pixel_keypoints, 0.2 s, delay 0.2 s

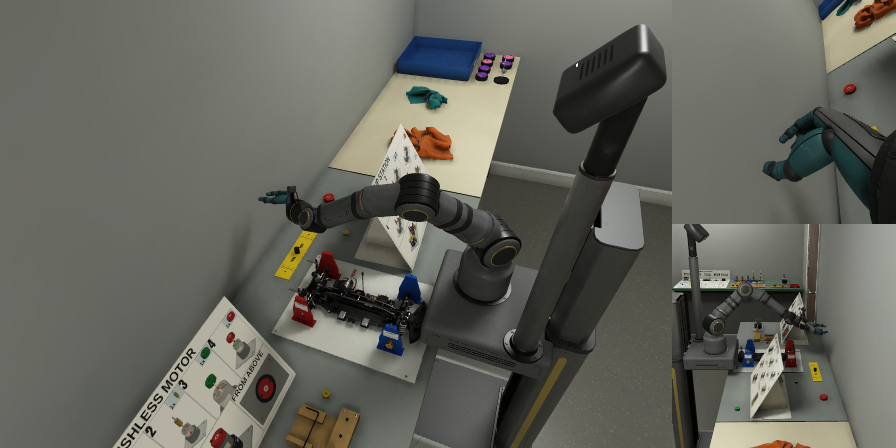R -203 -80 1287, -95 -10 28, 30 -36 88, 20, tips 13 16 105, 13 62 105, 6 36 62. Base. Camera 1066, -6 -73 -68

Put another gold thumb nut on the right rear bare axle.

R484466531455450568462448556t500500500i500500500m500500501 B500500500
